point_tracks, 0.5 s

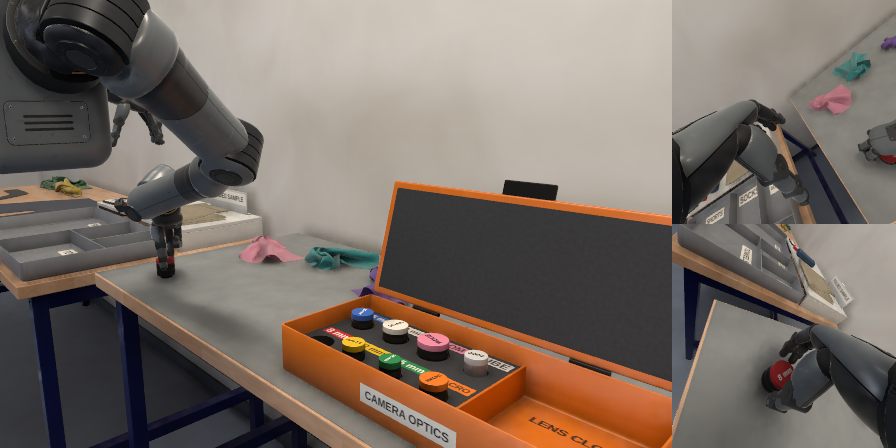R -410 85 1283, 1 98 22, -22 -21 95, 59, tips 16 9 124, 27 85 124, 6 85 125, -13 41 67. L -503 -211 1352, 0 98 22, -74 15 -66, 96, tips 17 13 122, 29 -106 123, 6 -107 125, -18 -107 121. Camera 397, 0 -98 -21
0: (159.7, 209.2, 1.257)
1: (162.2, 263.1, 1.245)
2: (165.0, 254.1, 1.320)
3: (0.016, 0.009, 0.124)
4: (0.027, 0.085, 0.124)
5: (0.006, 0.085, 0.125)
6: (-0.013, 0.041, 0.067)
10: (131.5, 90.5, 1.326)
11: (112.5, 140.6, 1.314)
12: (157.7, 138.4, 1.391)
13: (0.017, 0.013, 0.122)
14: (0.029, -0.106, 0.123)
15: (0.006, -0.107, 0.125)
16: (-0.018, -0.107, 0.121)

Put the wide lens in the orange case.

0: (159.9, 211.1, 1.257)
1: (162.6, 264.3, 1.251)
2: (164.9, 256.4, 1.316)
3: (0.017, 0.016, 0.124)
4: (0.026, 0.080, 0.124)
5: (0.006, 0.080, 0.125)
6: (-0.013, 0.040, 0.066)
10: (131.4, 90.4, 1.326)
11: (112.3, 140.6, 1.314)
12: (157.6, 138.3, 1.390)
